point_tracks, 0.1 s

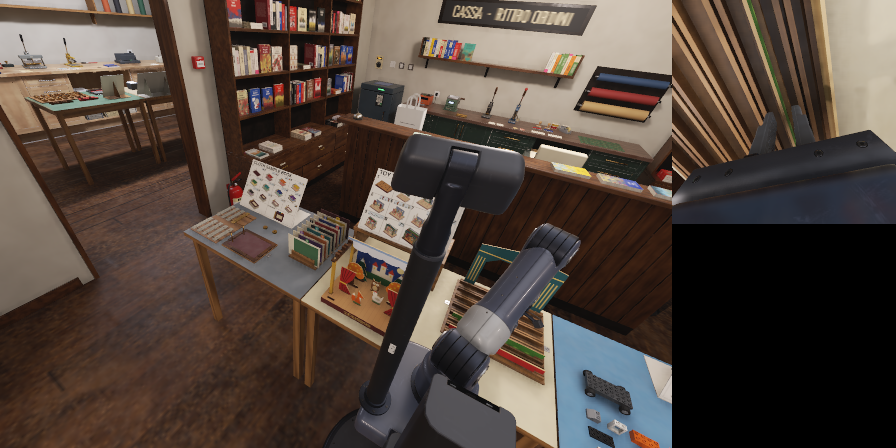R 639 420 1103, -9 81 58, -52 46 -72, 24. Base. Camera 972, 9 -81 -58
0: (511.0, 310.4, 1.034)
1: (497.7, 325.6, 1.119)
2: (496.6, 333.8, 1.088)
base: (0.000, 0.000, 0.000)

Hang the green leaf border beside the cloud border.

0: (509.3, 312.8, 1.042)
1: (496.4, 327.7, 1.127)
2: (495.2, 335.9, 1.095)
